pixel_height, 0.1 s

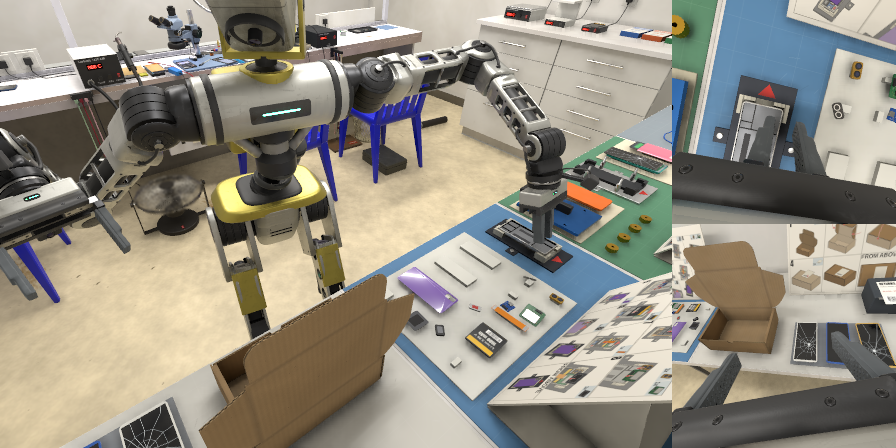R -350 358 364, 65 52 -55, -62 -5 -78, 110. L 472 540 648, 20 94 -26, -80 0 -60, 23. Base. Camera 609, 0 62 79, 100 0 0

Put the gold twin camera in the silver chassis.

R078264250 L550246072499497500500 B500500500
